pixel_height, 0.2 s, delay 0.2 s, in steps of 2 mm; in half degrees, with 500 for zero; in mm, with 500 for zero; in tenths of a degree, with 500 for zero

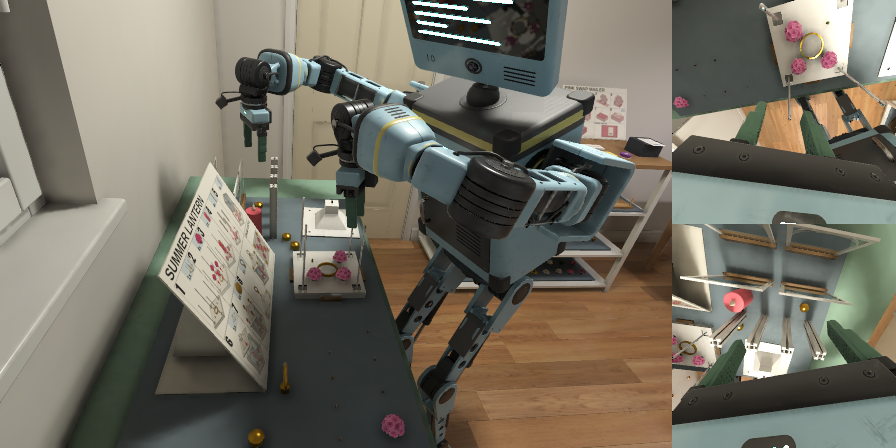R -196 422 1086, 0 100 -1, -47 1 88, 110. L 79 425 751, 12 99 -4, 32 0 95, 47. Base. Camera 1514, 4 51 86, 100 -8 0

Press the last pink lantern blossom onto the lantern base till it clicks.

R254149546 L365244539504501511500 B500500500
